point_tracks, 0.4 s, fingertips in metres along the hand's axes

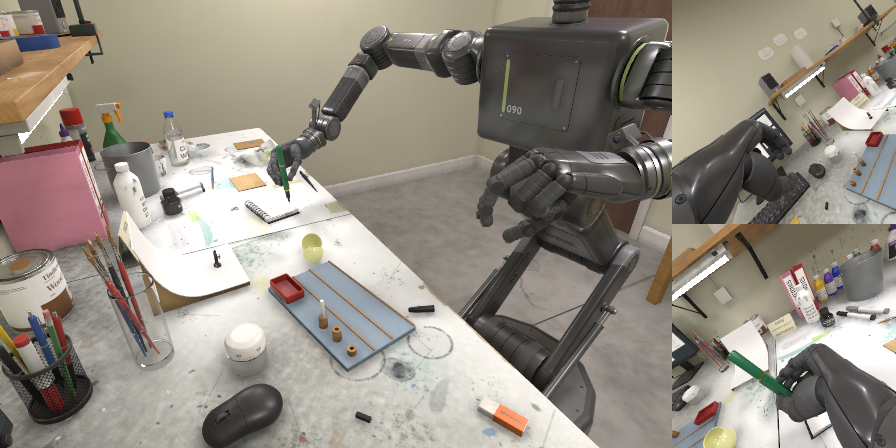R -134 -125 1061, 1 80 -60, -100 5 4, 10, tips 8 32 124, 21 57 126, 4 58 125, -13 59 122, -28 54 109. L 197 -1 494, -61 69 38, 79 54 29, 26, tips 15 -26 124, 24 -67 126, 7 -68 126, -10 -41 66, -21 -39 60. Base. Camera 511, -4 -88 -48
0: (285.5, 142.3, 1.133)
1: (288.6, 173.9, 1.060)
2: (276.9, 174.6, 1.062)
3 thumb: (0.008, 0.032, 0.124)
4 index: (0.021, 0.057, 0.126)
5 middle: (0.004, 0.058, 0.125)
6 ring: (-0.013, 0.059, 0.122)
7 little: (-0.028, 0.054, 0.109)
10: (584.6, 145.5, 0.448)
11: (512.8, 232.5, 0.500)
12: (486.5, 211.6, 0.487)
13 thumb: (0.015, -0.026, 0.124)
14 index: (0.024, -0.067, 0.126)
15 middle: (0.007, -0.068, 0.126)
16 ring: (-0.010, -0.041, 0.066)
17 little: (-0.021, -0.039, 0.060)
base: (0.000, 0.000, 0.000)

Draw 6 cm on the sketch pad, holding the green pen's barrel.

0: (285.5, 144.8, 1.140)
1: (286.3, 176.4, 1.067)
2: (278.6, 176.7, 1.068)
3 thumb: (0.011, 0.052, 0.117)
4 index: (0.020, 0.045, 0.122)
5 middle: (0.004, 0.053, 0.122)
6 ring: (-0.012, 0.055, 0.120)
10: (584.6, 145.4, 0.448)
11: (512.8, 232.5, 0.500)
12: (486.5, 211.5, 0.487)
15 middle: (0.006, -0.068, 0.126)
